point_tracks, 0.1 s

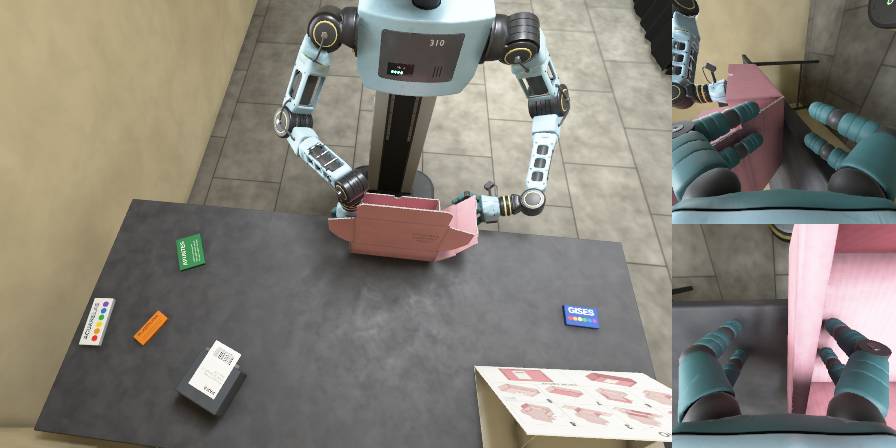R 47 6 1177, 3 47 88, 99 10 -8, 85, tips 18 -50 131, 19 50 131, -19 50 131, -19 -50 131. L 362 -35 1184, -92 12 38, 39 46 80, 44, tips 18 30 115, 19 -30 114, -19 -30 114, -19 30 114. Base. Camera 1807, -3 -47 -88
0: (350.4, 204.9, 1.071)
1: (333.3, 223.3, 1.181)
2: (367.1, 226.7, 1.172)
3: (0.018, -0.050, 0.131)
4: (0.019, 0.050, 0.131)
5: (-0.019, 0.050, 0.131)
6: (-0.019, -0.050, 0.131)
10: (493.7, 206.4, 1.139)
11: (453.5, 216.6, 1.210)
12: (450.5, 206.5, 1.159)
13: (0.018, 0.030, 0.115)
14: (0.019, -0.030, 0.114)
15: (-0.019, -0.030, 0.114)
16: (-0.019, 0.030, 0.114)
base: (0.000, 0.000, 0.000)

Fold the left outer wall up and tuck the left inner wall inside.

0: (351.9, 206.6, 1.078)
1: (333.3, 224.1, 1.187)
2: (367.1, 228.1, 1.182)
4: (0.019, 0.051, 0.132)
5: (-0.019, 0.053, 0.131)
10: (488.9, 206.1, 1.103)
11: (447.5, 213.3, 1.177)
12: (444.6, 202.1, 1.127)
14: (0.019, -0.030, 0.115)
15: (-0.019, -0.031, 0.114)
